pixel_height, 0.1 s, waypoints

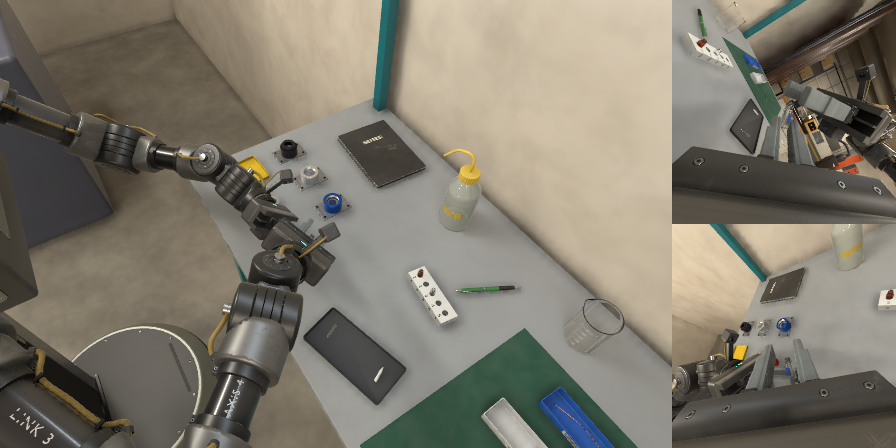R -34 650 477, 25 51 82, 79 39 -48, 26. L -62 688 467, 68 1 -74, -47 -77 -44, 11. Camera 822, 0 80 60, 100 -1 0

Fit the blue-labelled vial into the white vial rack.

R314229176493503501500 L301246135507500492497
